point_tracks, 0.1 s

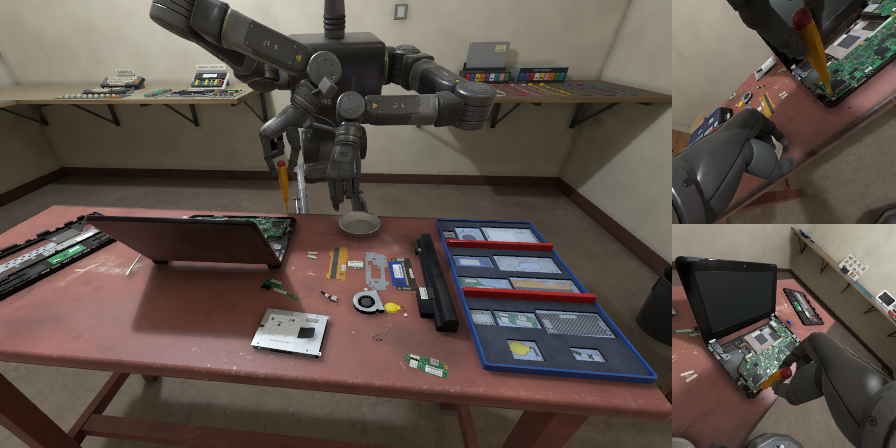R -122 -121 669, 0 90 43, -96 12 -26, 8, tips 15 30 125, 16 60 126, 7 45 63, -10 43 56, -22 41 51. L 5 -54 745, 2 84 54, 18 -54 83, 9, tips 15 -30 125, 15 -64 126, 6 -43 75, -10 -40 66, -21 -39 60. Base. Camera 399, -2 -84 -54
0: (276.3, 111.7, 0.617)
1: (286.8, 168.3, 0.673)
2: (274.3, 169.2, 0.665)
3: (0.015, 0.030, 0.125)
4: (0.016, 0.060, 0.126)
5: (0.007, 0.045, 0.063)
6: (-0.010, 0.043, 0.056)
7: (-0.022, 0.041, 0.051)
10: (336.1, 154.8, 0.680)
11: (338.0, 198.6, 0.757)
12: (335.9, 204.1, 0.733)
13: (0.015, -0.030, 0.125)
14: (0.015, -0.064, 0.126)
15: (0.006, -0.043, 0.075)
16: (-0.010, -0.040, 0.066)
17: (-0.021, -0.039, 0.060)
base: (0.000, 0.000, 0.000)

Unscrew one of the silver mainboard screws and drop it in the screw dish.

0: (276.1, 111.3, 0.617)
1: (284.9, 168.0, 0.672)
2: (275.9, 168.7, 0.666)
3: (0.017, 0.039, 0.122)
4: (0.017, 0.051, 0.123)
10: (336.0, 154.7, 0.680)
11: (337.9, 198.5, 0.757)
12: (335.8, 204.1, 0.733)
13: (0.015, -0.029, 0.124)
15: (0.006, -0.044, 0.074)
16: (-0.010, -0.039, 0.066)
17: (-0.021, -0.039, 0.059)
